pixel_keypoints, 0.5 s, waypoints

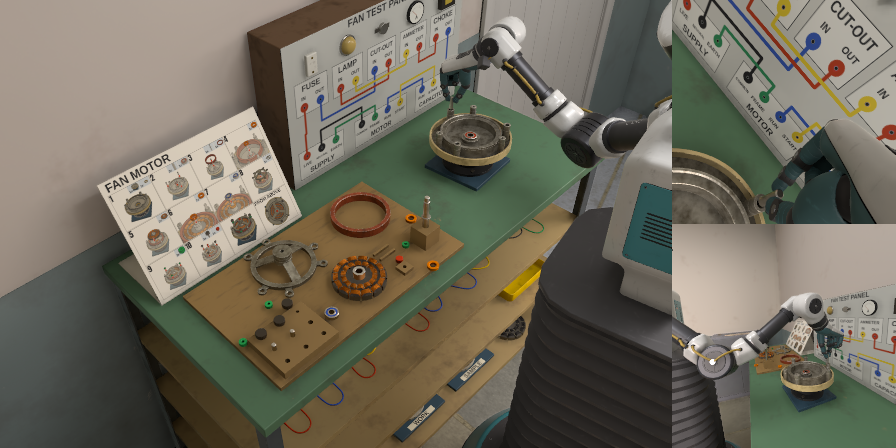R 296 -327 1740, -1 72 70, -89 -32 31, 0, tips 15 35 124, 17 54 126, 6 45 63, -10 43 56, -22 42 51. Base. Camera 1098, -4 -74 -67

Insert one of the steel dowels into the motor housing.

R620254504617317504610314504t502515495i502485495m500500500r500500500l500500500 B500500500
